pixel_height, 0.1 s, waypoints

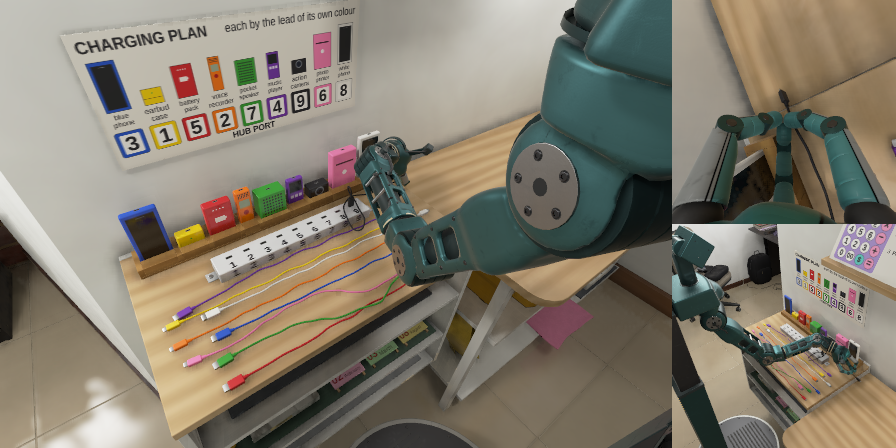R 174 562 829, 27 81 53, -38 59 -71, 2, tips 0 -11 150, 8 4 149, -7 4 149. Base. Camera 592, 1 67 74, 100 -1 0

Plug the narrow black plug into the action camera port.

R394178020499505500514t500495503i507504504m493504504 B500500500
